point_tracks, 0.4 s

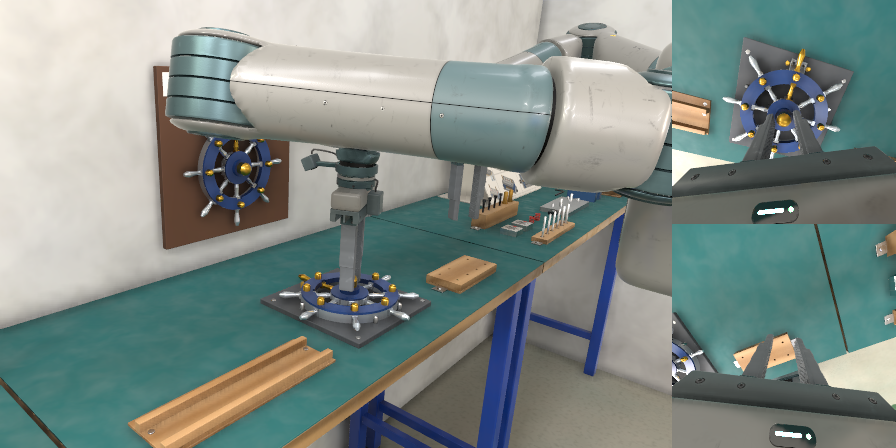R 275 -23 1131, -5 96 29, 94 -5 33, 40. L 25 95 912, -5 96 29, 28 -26 92, 35. Base. Camera 1186, 4 -96 -29
0: (469.3, 156.8, 1.096)
1: (450.5, 212.9, 1.121)
2: (474.7, 211.6, 1.141)
10: (353.1, 210.9, 0.877)
11: (353.2, 272.0, 0.937)
12: (345.1, 283.5, 0.886)
base: (0.000, 0.000, 0.000)

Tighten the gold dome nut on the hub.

0: (469.3, 156.8, 1.096)
1: (450.5, 212.9, 1.121)
2: (474.7, 211.5, 1.141)
10: (353.1, 211.3, 0.876)
11: (348.2, 275.6, 0.921)
12: (350.1, 280.2, 0.902)
